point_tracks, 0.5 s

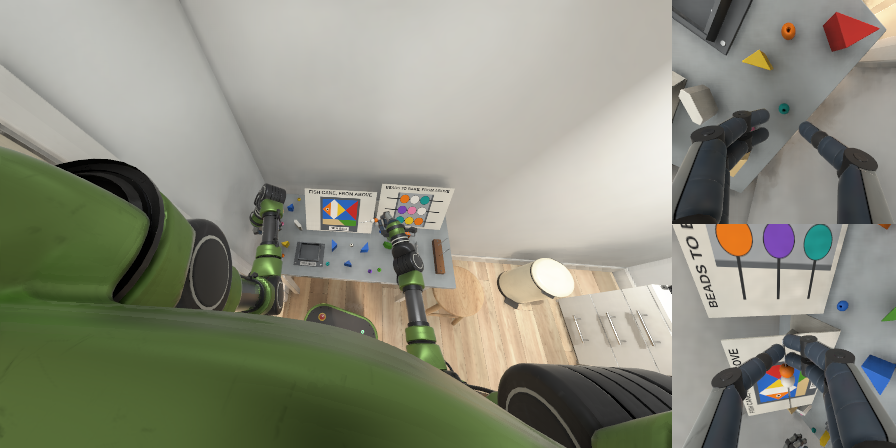R 190 -17 908, -18 -39 90, 9 91 41, 0, tips 0 -8 146, 12 8 147, -12 8 147. L -284 29 967, 0 44 90, -90 39 -19, 32, tips 0 25 146, 12 -24 147, -12 -24 147. Base. Camera 957, 0 -44 -90
0: (394.4, 231.4, 0.799)
1: (382.0, 216.6, 0.904)
2: (382.0, 221.1, 0.912)
3: (0.000, -0.008, 0.146)
4: (0.012, 0.008, 0.147)
5: (-0.012, 0.008, 0.147)
10: (261.0, 216.7, 0.860)
11: (263.5, 232.1, 0.962)
12: (275.0, 227.3, 0.972)
13: (0.000, 0.025, 0.146)
14: (0.012, -0.024, 0.147)
15: (-0.012, -0.024, 0.147)
base: (0.000, 0.000, 0.000)

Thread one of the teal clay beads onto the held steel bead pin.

0: (394.3, 231.4, 0.799)
1: (381.9, 216.5, 0.903)
2: (381.9, 221.1, 0.912)
3: (0.000, -0.003, 0.143)
4: (0.012, 0.004, 0.145)
5: (-0.012, 0.003, 0.145)
10: (261.6, 218.8, 0.875)
11: (264.0, 233.7, 0.978)
12: (275.3, 228.9, 0.987)
13: (0.000, 0.025, 0.145)
14: (0.012, -0.025, 0.146)
15: (-0.012, -0.024, 0.146)
